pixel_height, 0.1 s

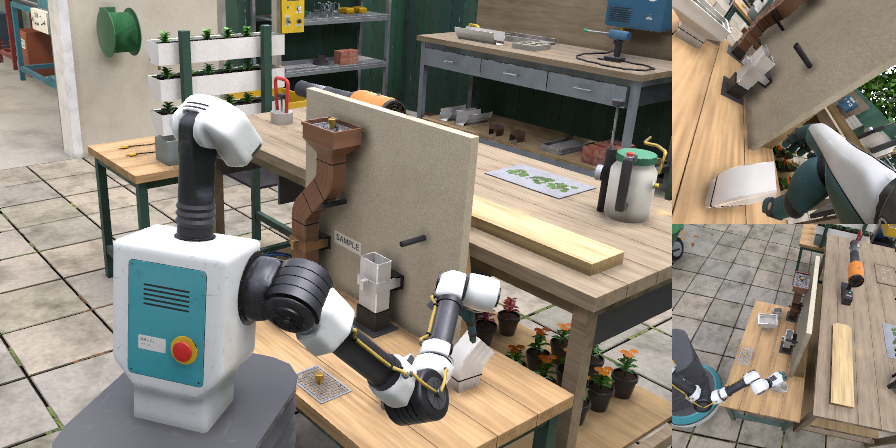R 338 880 1597, 18 94 28, -11 -26 96, 77, tips 15 1 124, 21 93 126, 4 92 125, -12 93 122, -27 91 109. Base. Camera 1059, 1 37 93, 100 -2 0

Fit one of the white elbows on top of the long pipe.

R465324175499480493499i500500499m500500500r500500500l499503498
